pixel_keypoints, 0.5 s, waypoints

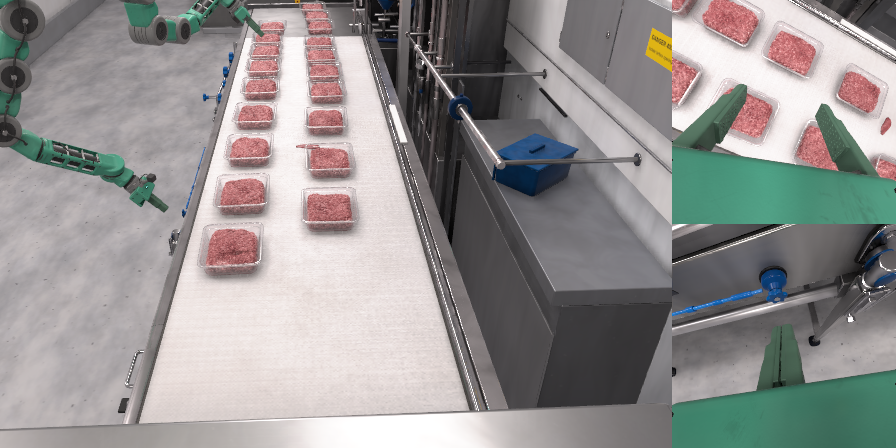R -604 -47 2227, 69 60 41, 5 52 -85, 0. L -342 -861 2761, 64 53 56, 28 52 -81, 93. Base. Camera 2000, 0 -84 -54

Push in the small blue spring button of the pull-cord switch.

R305453506334479507332486503 L404182500425216500421206500 B500500500
